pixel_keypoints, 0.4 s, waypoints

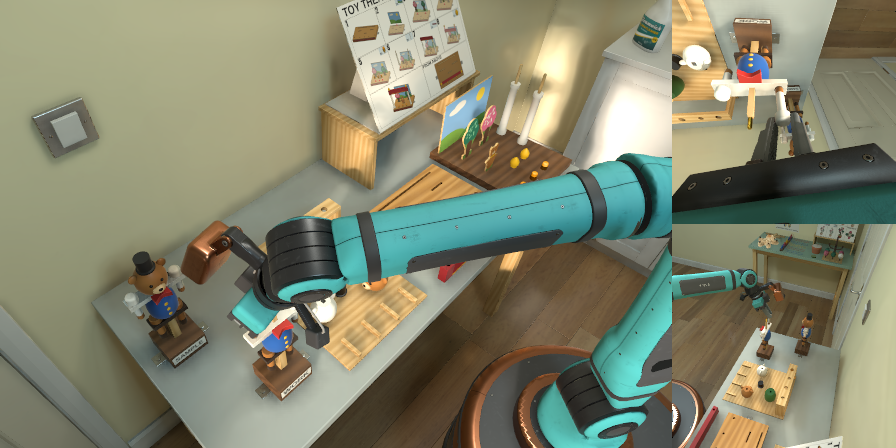R -133 134 723, -44 42 80, -49 63 -60, 19. Camera 875, 0 -69 -73

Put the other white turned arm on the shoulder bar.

R442623551420647537412661554
